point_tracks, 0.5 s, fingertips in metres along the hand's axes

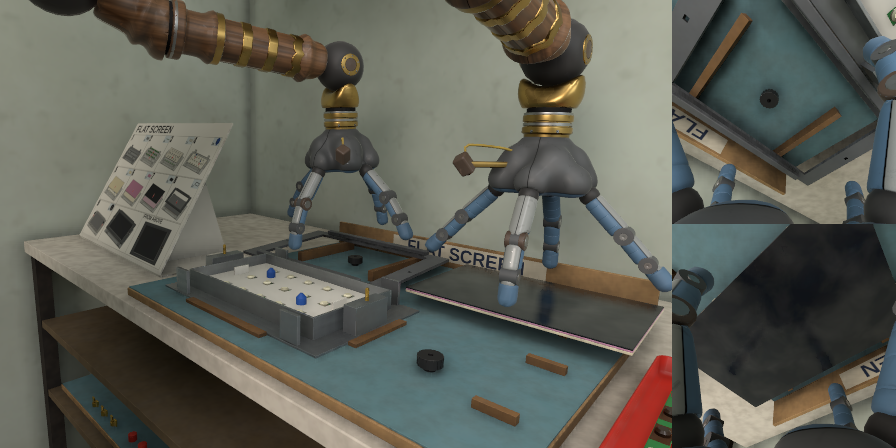R 264 65 636, -2 98 18, 59 -13 79, 193, tips 0 -107 180, 146 0 158, 0 106 180, -145 0 158. L 13 8 864, 2 97 23, -70 18 -69, 195, tips 0 114 177, 140 0 161, 0 -114 177, -139 0 161. Camera 1026, 2 -98 -18
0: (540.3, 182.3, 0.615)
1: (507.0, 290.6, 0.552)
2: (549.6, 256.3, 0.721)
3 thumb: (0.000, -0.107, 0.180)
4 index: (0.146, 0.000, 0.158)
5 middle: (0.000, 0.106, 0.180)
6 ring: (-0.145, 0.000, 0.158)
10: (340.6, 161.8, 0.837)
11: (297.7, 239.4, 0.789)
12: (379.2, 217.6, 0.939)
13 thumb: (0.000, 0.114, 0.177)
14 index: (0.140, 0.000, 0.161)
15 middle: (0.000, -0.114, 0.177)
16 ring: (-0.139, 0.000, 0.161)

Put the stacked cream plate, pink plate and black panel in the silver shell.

0: (538.8, 191.4, 0.616)
1: (506.5, 299.8, 0.556)
2: (548.1, 264.2, 0.720)
3 thumb: (0.000, -0.107, 0.178)
4 index: (0.146, 0.000, 0.157)
5 middle: (0.000, 0.108, 0.178)
6 ring: (-0.146, 0.000, 0.157)
10: (339.3, 169.1, 0.839)
11: (296.5, 247.0, 0.791)
12: (378.0, 224.0, 0.941)
